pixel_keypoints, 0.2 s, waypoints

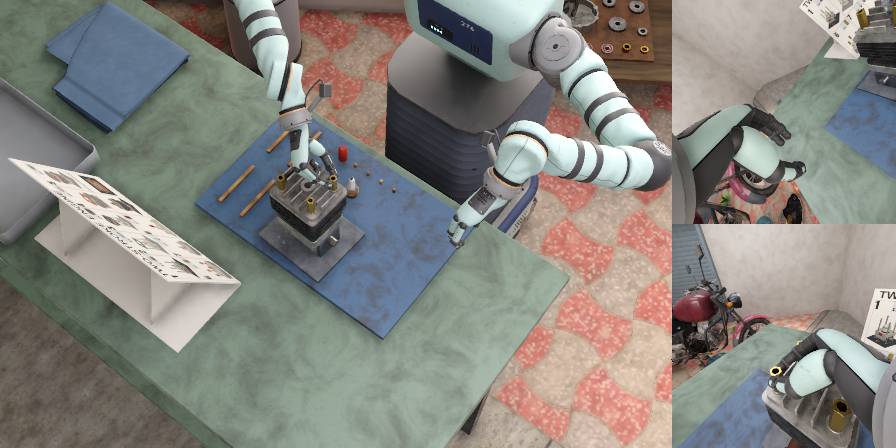R -9 -86 1737, 70 60 39, -44 79 -43, 1, tips 13 29 104, 13 49 106, 5 37 54. L 232 12 1627, 2 49 87, 74 -59 31, 34, tips 13 -16 104, 17 -63 105, 4 -63 105. Base. Camera 1719, -2 -48 -87

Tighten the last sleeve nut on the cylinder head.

R451364502496425499492434501t505529485i506470482m500501498 L636457500639497499619521501t500500500i500500500m500501500 B500500500
